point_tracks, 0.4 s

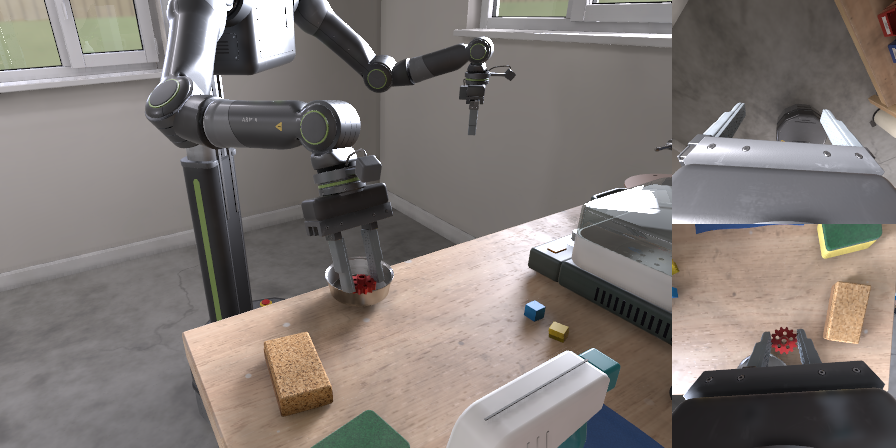R 36 74 635, 22 97 11, -86 24 -45, 37. L 401 -288 1366, 3 90 43, -29 42 -86, 110. Camera 431, -3 -90 -42
0: (342.2, 191.2, 0.622)
1: (378.1, 271.2, 0.648)
2: (343.5, 283.4, 0.622)
10: (475.7, 82.6, 1.314)
11: (471.0, 130.3, 1.310)
12: (472.5, 119.9, 1.422)

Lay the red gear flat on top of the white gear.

0: (339.6, 172.1, 0.691)
1: (370.0, 245.0, 0.718)
2: (345.3, 254.1, 0.695)
10: (475.7, 82.6, 1.314)
11: (471.0, 130.3, 1.310)
12: (472.6, 119.8, 1.422)
